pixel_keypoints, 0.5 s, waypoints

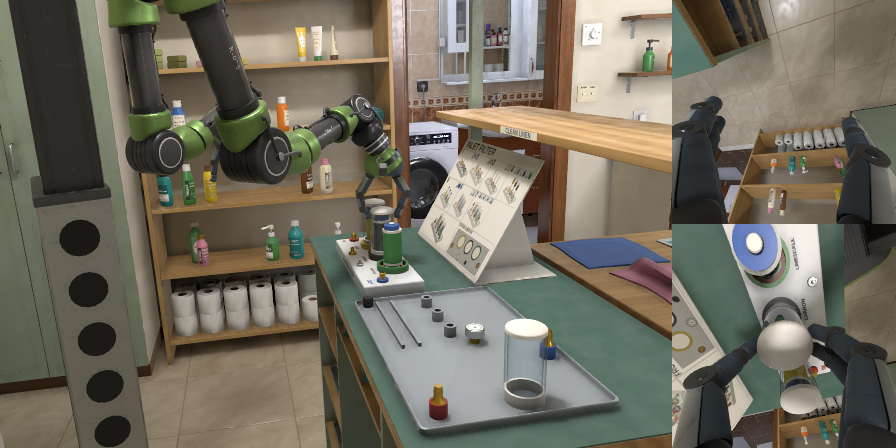R 109 -29 1394, 0 96 27, -100 0 -1, 52, tips 0 -35 146, 12 34 147, -12 35 147. L -283 -141 1706, 15 90 41, -97 7 21, 126, tips 0 75 145, 12 -74 147, -12 -74 147. Base. Camera 1345, -5 -96 -26

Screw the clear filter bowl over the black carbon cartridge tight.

R545405497554483485537476514t500510498i500492499m500492499 L392366500 B500500500
